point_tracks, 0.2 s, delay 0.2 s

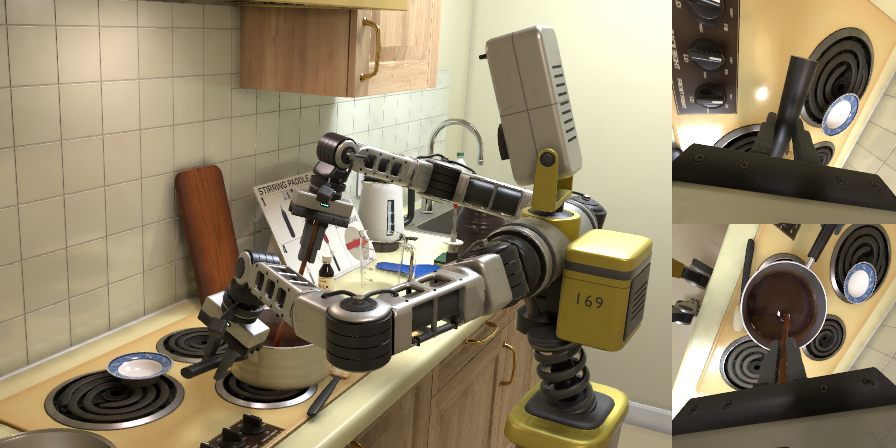R -55 60 1515, -28 95 16, -94 -23 -26, 9. L -209 244 1350, -40 82 41, -75 -55 36, 23. Base. Camera 673, 4 -97 -25
0: (323.3, 194.7, 1.497)
1: (313.2, 256.0, 1.519)
2: (299.1, 252.7, 1.512)
10: (237.7, 311.6, 1.300)
11: (204.3, 358.0, 1.357)
12: (221.8, 373.5, 1.342)
base: (0.000, 0.000, 0.000)

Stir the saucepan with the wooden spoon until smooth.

0: (317.9, 200.3, 1.471)
1: (303.2, 262.7, 1.480)
2: (293.2, 259.8, 1.475)
10: (237.6, 311.7, 1.301)
11: (205.2, 359.1, 1.357)
12: (220.5, 372.5, 1.343)
